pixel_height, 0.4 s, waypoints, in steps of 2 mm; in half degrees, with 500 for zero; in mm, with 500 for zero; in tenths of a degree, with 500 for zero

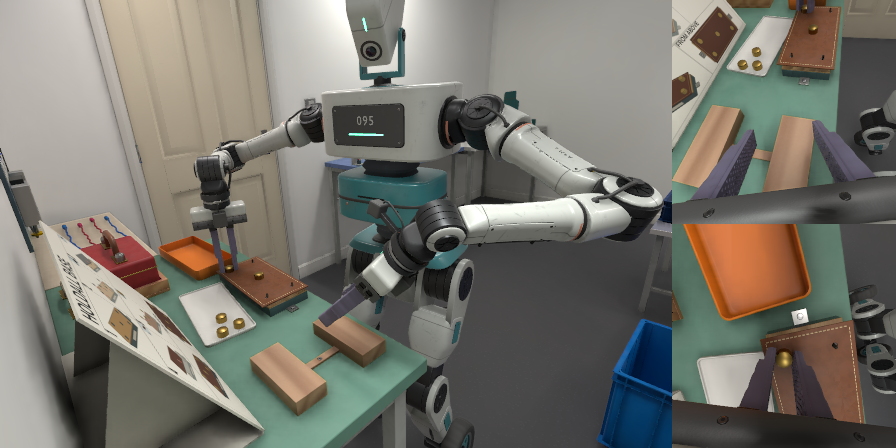R -312 415 865, 0 100 -1, 94 0 34, 23. L -21 379 588, -61 71 35, 49 0 87, 76. Base. Camera 1281, -2 34 94, 100 7 0

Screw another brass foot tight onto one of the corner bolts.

R228265433500489500515 L338305451 B500500500
